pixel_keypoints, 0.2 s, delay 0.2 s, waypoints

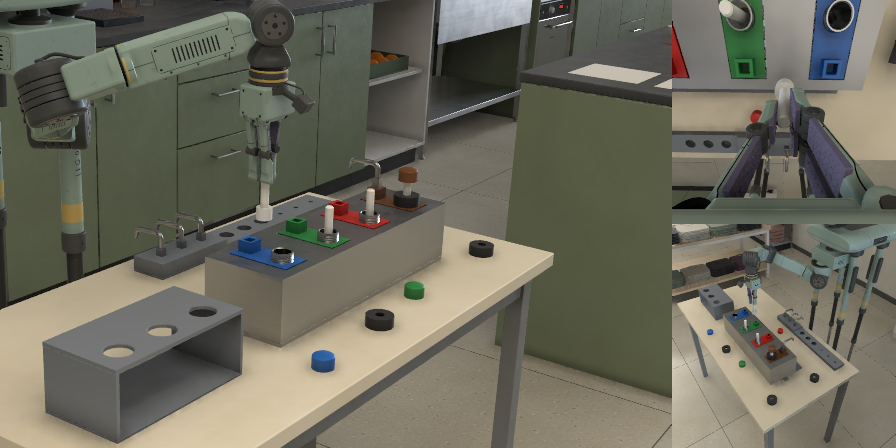R -117 -89 1856, -5 94 33, -56 25 -79, 11. Base. Camera 753, 5 -95 -32

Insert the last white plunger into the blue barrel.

R440316469441423467433427471 B500500500
